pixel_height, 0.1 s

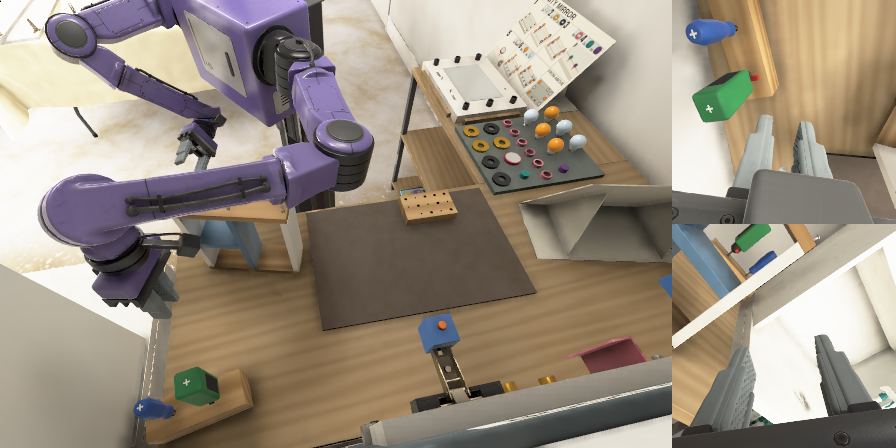R -401 615 603, -1 1 -100, -41 -91 0, 50. L -287 497 183, 2 99 -17, 5 17 98, 21. Base. Camera 799, -1 83 56, 100 2 0

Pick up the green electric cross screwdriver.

R189166184500500500500 L160340309509477503537 B500500500
